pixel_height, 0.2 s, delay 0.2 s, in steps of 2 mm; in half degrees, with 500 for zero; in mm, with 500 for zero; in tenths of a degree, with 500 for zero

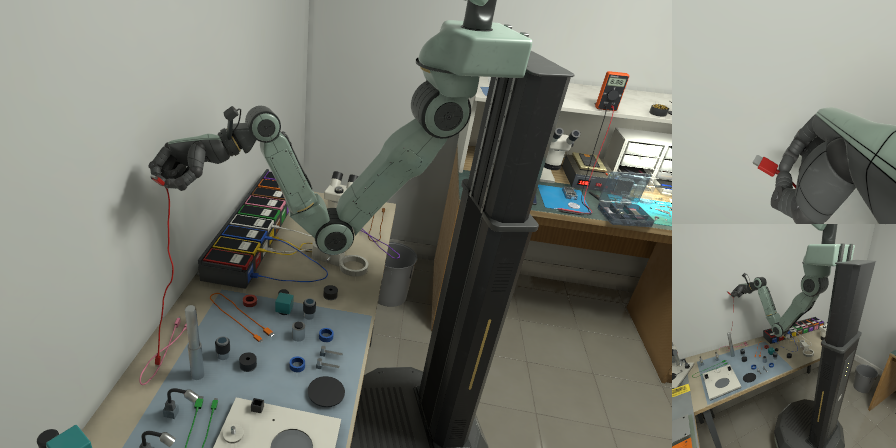R -340 516 970, -37 54 -75, -90 0 44, 0, tips 22 45 129, 25 62 131, 8 53 80, -13 50 71. Base. Camera 1745, 3 52 86, 100 -6 0

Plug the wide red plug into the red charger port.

R163157645495498502500t501504498i501496497m500500500r500500500 B500500500
